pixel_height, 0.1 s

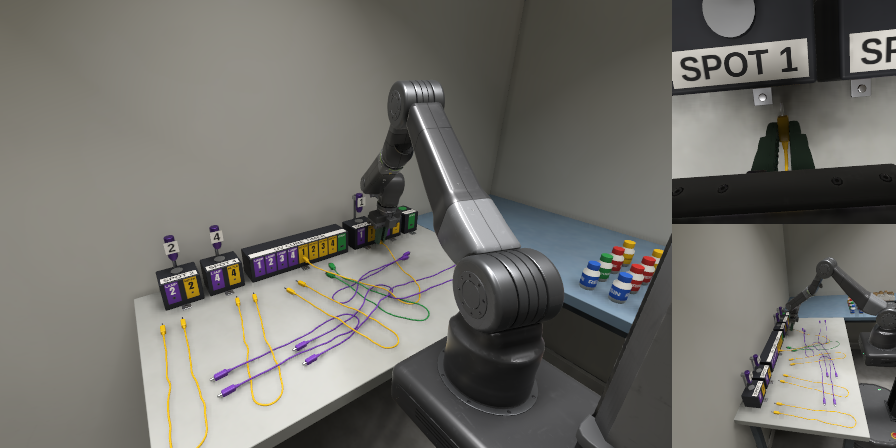R 151 541 1080, -11 98 16, 85 1 53, 11. Base. Camera 585, -1 40 91, 100 2 0

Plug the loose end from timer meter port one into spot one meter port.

R377237044500500500489 B500500500
